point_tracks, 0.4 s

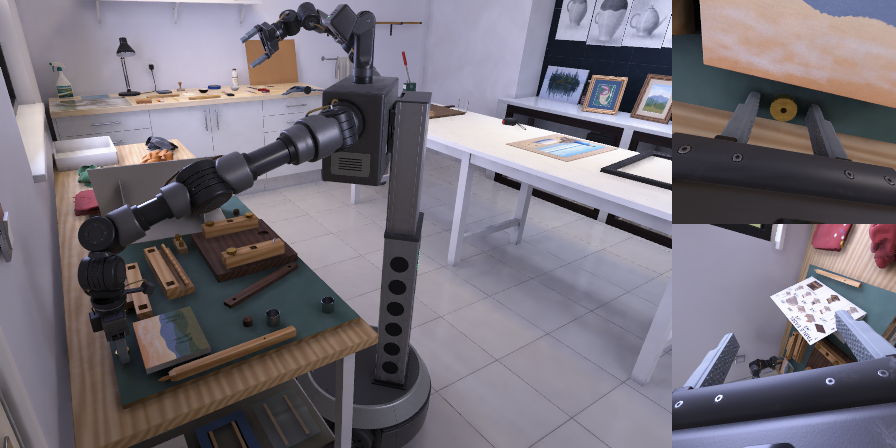R -335 -656 1691, -74 64 -20, 14 44 89, 110. L -495 290 1020, -2 90 44, 52 38 -77, 54. Base. Camera 736, 1 -90 -43
0: (271.7, 34.3, 1.715)
1: (242.0, 38.0, 1.633)
2: (252.9, 64.6, 1.748)
10: (110.3, 306.2, 0.968)
11: (123.4, 358.4, 0.992)
12: (118.7, 339.4, 1.048)
base: (0.000, 0.000, 0.000)

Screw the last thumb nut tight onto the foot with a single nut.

0: (271.7, 34.3, 1.715)
1: (242.0, 38.0, 1.633)
2: (252.9, 64.7, 1.748)
10: (110.8, 306.0, 0.969)
11: (122.3, 353.4, 1.006)
12: (119.9, 344.0, 1.034)
